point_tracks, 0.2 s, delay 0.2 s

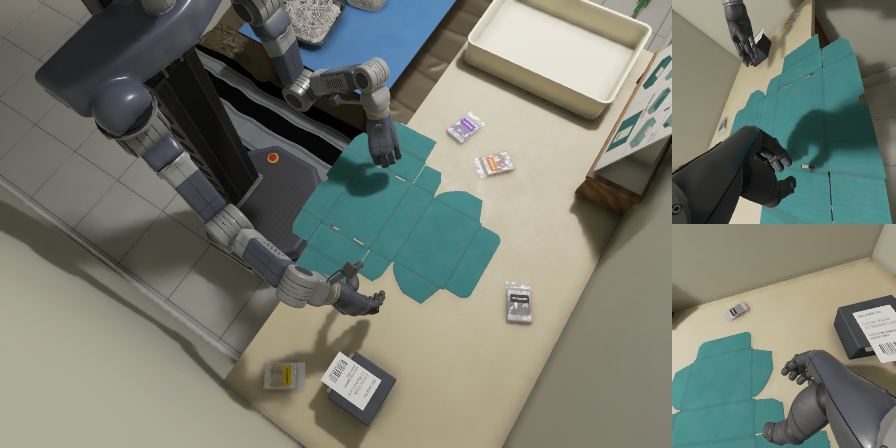R 78 133 1109, 40 -37 84, 55 83 11, 70, tips 15 4 124, 21 89 125, 4 90 125, -12 90 122, -27 92 108. L 124 -188 1289, 24 27 93, -4 -96 29, 14, tips 15 -32 124, 21 -61 125, 4 -61 125, -13 -62 122, -28 -64 110. Base. Camera 1194, -7 -36 -93
0: (349.2, 306.4, 1.009)
1: (357.9, 264.0, 1.105)
2: (378.8, 295.4, 1.114)
3: (0.015, 0.004, 0.124)
4: (0.021, 0.089, 0.125)
5: (0.004, 0.090, 0.125)
6: (-0.012, 0.090, 0.122)
7: (-0.027, 0.092, 0.108)
10: (373.1, 134.4, 1.178)
11: (380.0, 148.5, 1.294)
12: (380.9, 159.8, 1.284)
13: (0.015, -0.032, 0.124)
14: (0.021, -0.061, 0.125)
15: (0.004, -0.061, 0.125)
16: (-0.013, -0.062, 0.122)
17: (-0.028, -0.064, 0.110)
base: (0.000, 0.000, 0.000)

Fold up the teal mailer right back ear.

0: (351.2, 320.6, 1.009)
1: (370.0, 270.9, 1.076)
2: (387.9, 302.9, 1.099)
3: (0.015, 0.005, 0.124)
5: (0.004, 0.089, 0.125)
7: (-0.028, 0.091, 0.108)
10: (355.6, 137.0, 1.181)
11: (368.8, 152.2, 1.293)
12: (365.7, 163.5, 1.285)
16: (-0.013, -0.062, 0.121)
17: (-0.028, -0.065, 0.110)
